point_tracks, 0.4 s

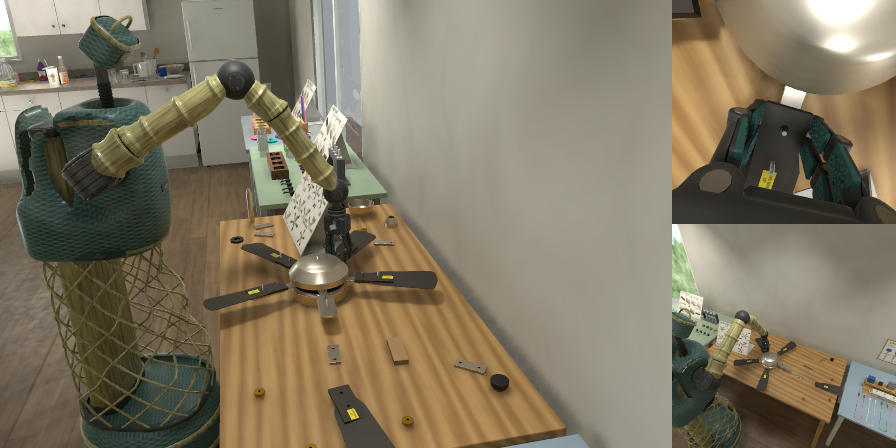R 10 104 2004, 5 92 38, -89 -14 43, 53. Base. Camera 1708, -4 -92 -39
0: (336.2, 221.1, 1.958)
1: (347.2, 254.5, 1.988)
2: (328.4, 251.2, 2.020)
base: (0.000, 0.000, 0.000)

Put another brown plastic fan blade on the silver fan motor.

0: (336.3, 221.5, 1.958)
1: (345.9, 254.6, 1.991)
2: (330.0, 251.8, 2.018)
